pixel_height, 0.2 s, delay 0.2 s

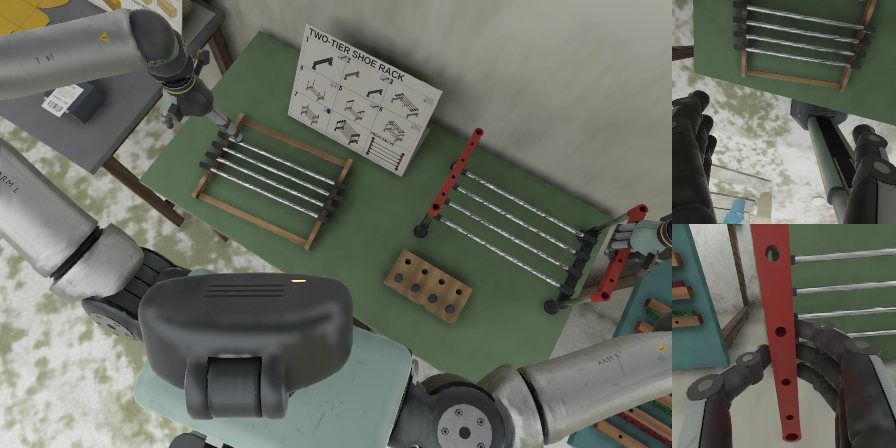R 657 1000 231, -2 100 1, -85 -3 53, 16, tips 0 -18 144, 23 16 147, 0 16 146, -23 16 146. L -283 816 461, -1 100 0, 93 1 -36, 126, tips 0 76 145, 23 -74 147, 0 -74 147, -23 -74 147. Base. Camera 1260, -1 96 29, 100 1 0

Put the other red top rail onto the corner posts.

R620251251500500501485t500519492i500489497m500489496r500490496 L204124444500500500500 B500500500
